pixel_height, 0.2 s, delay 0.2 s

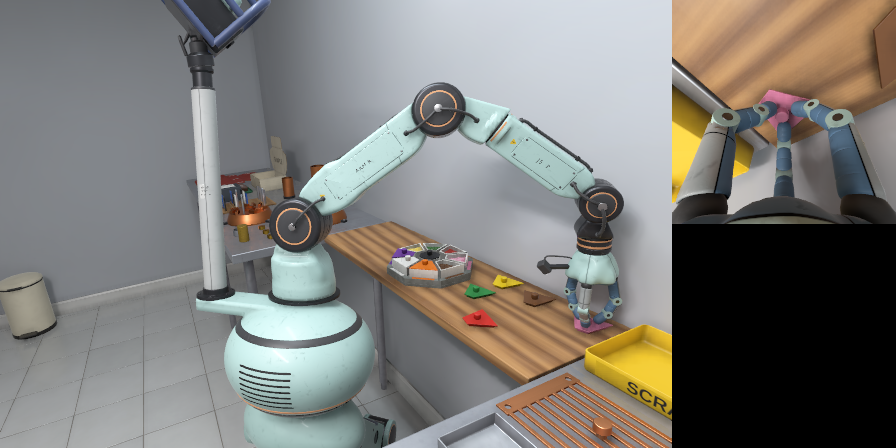R 484 488 782, 1 100 0, 66 -1 75, 20, tips 0 -18 147, 16 9 147, -16 9 147. Camera 512, -3 29 96, 100 9 0

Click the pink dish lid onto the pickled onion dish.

R587316024500500500480t500514494i483490490m516491491
